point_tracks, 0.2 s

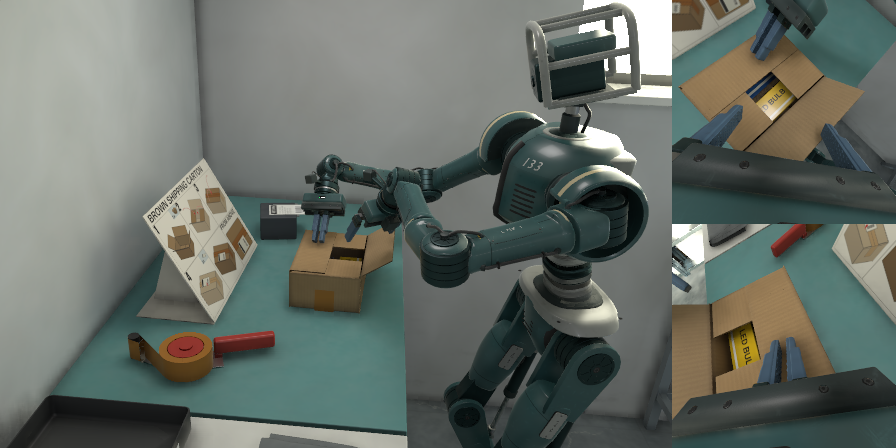R -46 36 1609, -14 92 -37, -96 -4 27, 9. L 84 20 1500, -31 53 79, 88 -16 45, 110. Base. Camera 816, 3 -91 -41
0: (324.3, 195.7, 1.654)
1: (322.7, 236.9, 1.605)
2: (312.3, 236.5, 1.613)
10: (387.6, 204.3, 1.404)
11: (391.6, 226.8, 1.529)
12: (346.3, 235.7, 1.471)
base: (0.000, 0.000, 0.000)

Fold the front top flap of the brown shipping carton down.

0: (321.5, 199.7, 1.659)
1: (320.8, 241.0, 1.612)
2: (310.9, 240.8, 1.619)
10: (387.9, 205.1, 1.394)
11: (400.4, 229.4, 1.511)
12: (350.0, 233.2, 1.479)
